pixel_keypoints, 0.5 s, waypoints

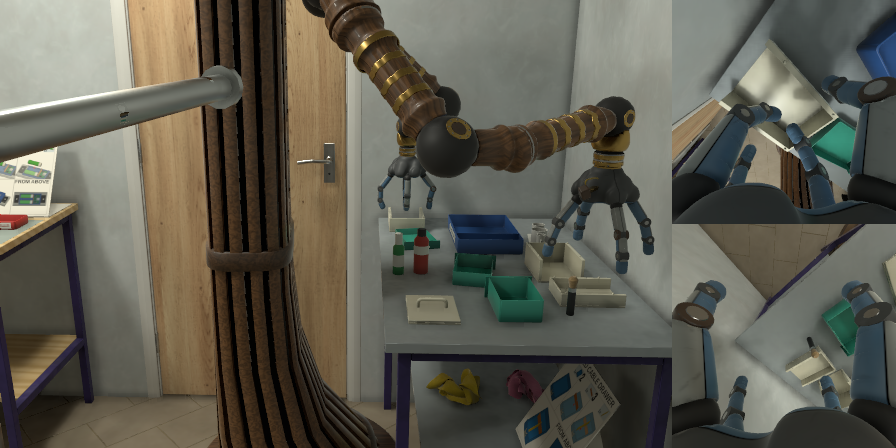R 565 53 1397, 0 96 28, -4 -28 96, 195, tips 0 -110 179, 109 0 179, 0 109 179, -109 0 179. L 253 -69 2334, 1 96 27, 100 1 -5, 144, tips 0 81 179, 19 0 179, 0 -83 179, -19 0 179. Base. Camera 1460, -1 -96 -28

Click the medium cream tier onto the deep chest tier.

R765454500 L568437505588485505548486505t500490500i490500500m500509500r510500500 B500500500
